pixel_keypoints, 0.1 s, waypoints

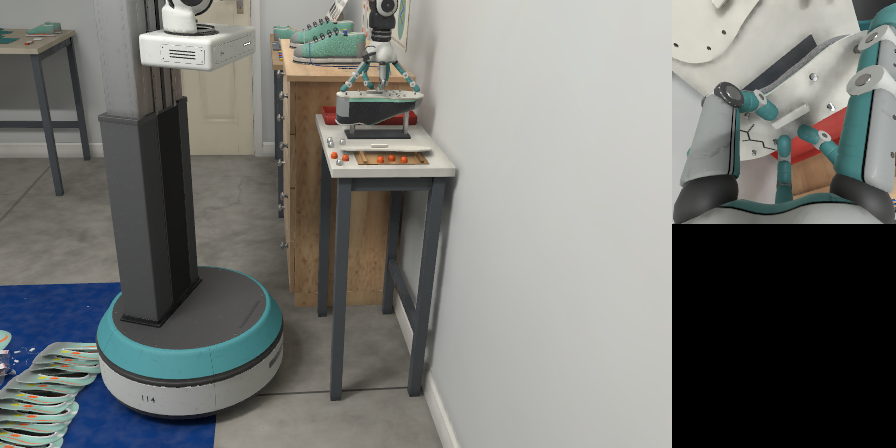R 128 -409 1831, -4 90 43, -11 -44 89, 33, tips 0 -25 133, 111 -36 131, 15 20 133, -14 20 133, -113 -36 129. Camera 1379, 3 -90 -43

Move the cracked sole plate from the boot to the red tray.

R542245502541307504539302500t500500500i503499496m500500500r500500500l499500499
